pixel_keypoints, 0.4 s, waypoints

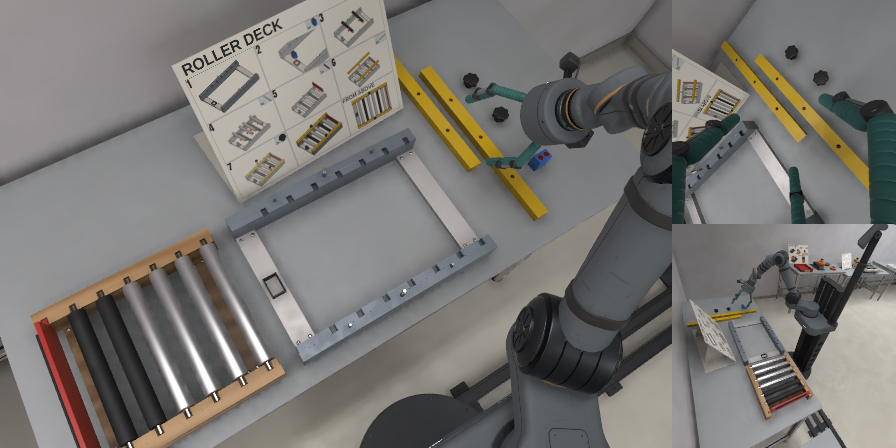R 301 -190 967, -31 -8 95, 88 -41 25, 128. Base. Camera 1783, 5 -39 -92

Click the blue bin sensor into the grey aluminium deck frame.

R700317523643348551710287496 B500501500
